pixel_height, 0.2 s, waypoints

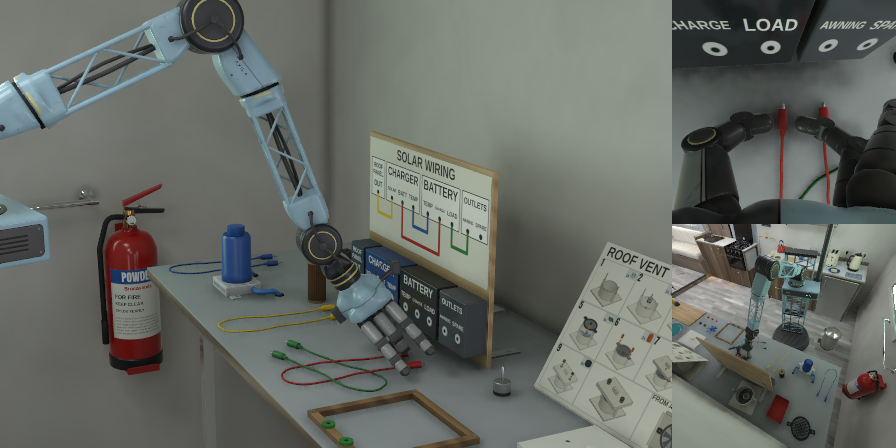R 128 761 1945, 58 81 5, 25 -12 -96, 25, tips 0 -25 158, 30 125 157, 0 23 160, -30 125 157. Camera 780, 0 25 97, 100 0 0

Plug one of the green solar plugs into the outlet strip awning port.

R399350014500500500499t500500500i500500500m500500500r500500500
